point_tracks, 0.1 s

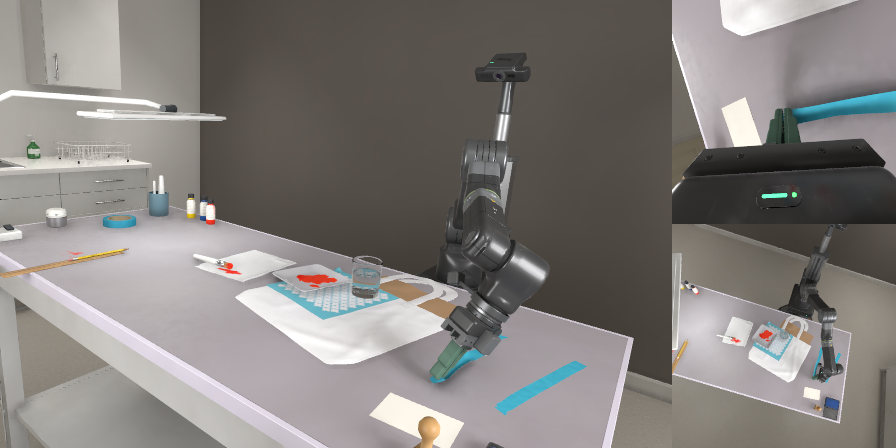R 182 259 798, -55 81 17, 65 29 71, 1. Camera 450, 7 -97 -23
0: (479.9, 317.0, 0.777)
1: (435.5, 369.7, 0.790)
2: (441.4, 370.4, 0.806)

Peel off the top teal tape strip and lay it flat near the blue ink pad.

0: (479.5, 317.3, 0.777)
1: (435.2, 370.1, 0.790)
2: (440.7, 370.8, 0.804)
